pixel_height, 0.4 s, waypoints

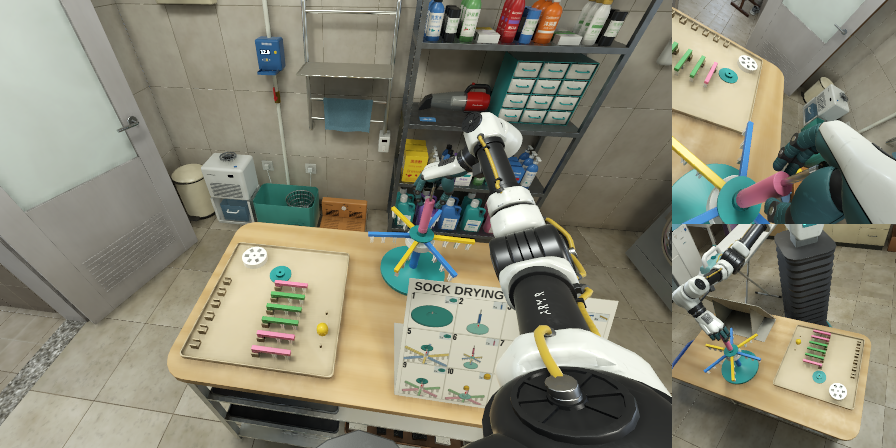R 252 493 632, 0 100 -1, -90 0 44, 28, tips 15 25 124, 24 68 125, 6 68 125, -10 40 66, -22 39 59. Base. Head -30 42. Camera 790, 0 67 74, 100 0 0

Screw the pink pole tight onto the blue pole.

R429200298500502499491t500505500i500495500m500496500r500500500l500501500 B500500500
